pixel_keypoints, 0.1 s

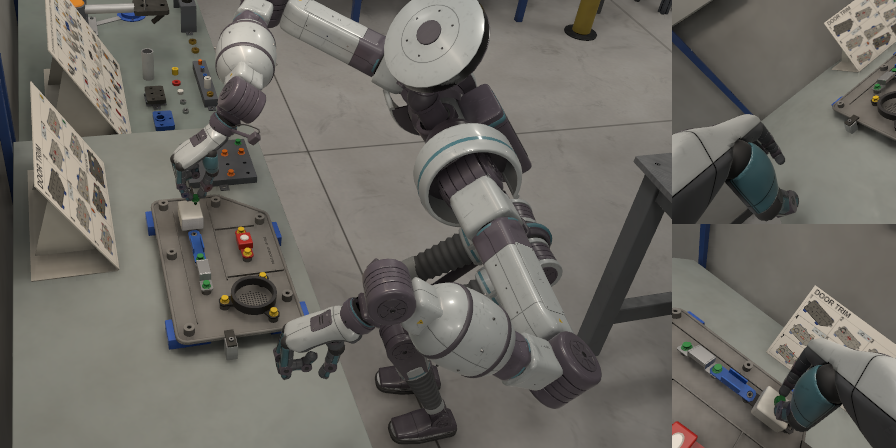R -328 -74 1927, -9 76 64, -93 17 -34, 1, tips 21 43 153, 24 74 155, 9 56 79. L -55 263 1485, -11 76 64, 99 1 16, 29, tips 22 -24 153, 22 -93 155, 9 -54 92. Base. Camera 1348, 10 -76 -64

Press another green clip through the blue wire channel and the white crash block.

R357410489361471488355474490t501507498i501494498m500499501 L475649500482716500455717500t500500500i500500499m500500500 B500500500
